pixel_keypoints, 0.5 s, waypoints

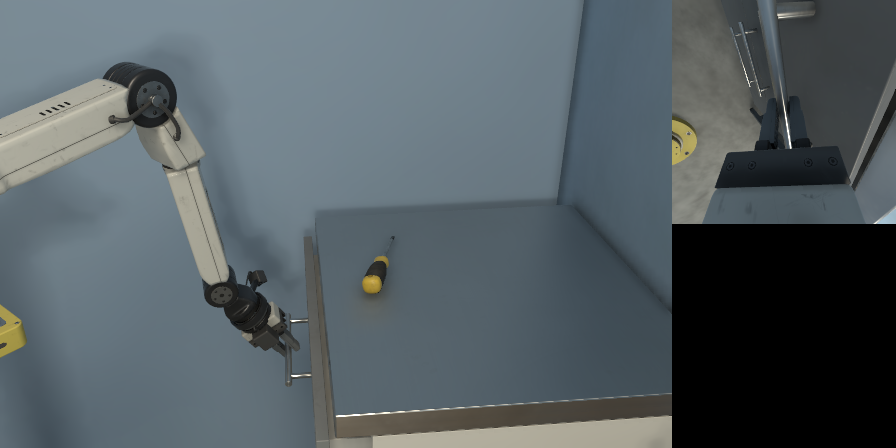R -84 218 1194, 55 63 55, 82 -54 -20, 12. Camera 1464, -2 -90 -44

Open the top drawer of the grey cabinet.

R295631488333696490342689493
